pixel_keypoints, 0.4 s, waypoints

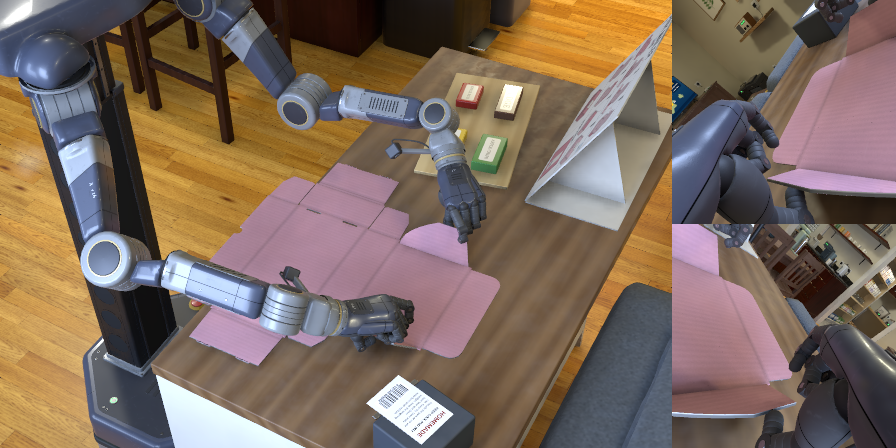R 93 195 1665, 39 62 68, 86 -51 -3, 27, tips 20 19 106, 16 78 108, 6 44 74, -10 40 66, -21 39 60. L 231 29 1839, 15 92 37, -14 -35 93, 27, tips 21 -19 106, 16 -77 107, 6 -44 75, -10 -41 66, -21 -39 59. Base. Camera 1320, -4 -73 -68

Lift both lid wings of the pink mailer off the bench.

R520637504532711501558688501t497498501i499499500m500500500r500500500l501500499 L618438519623514521629530519t497503500i500500500m500500500r500500500l500500500 B500500500
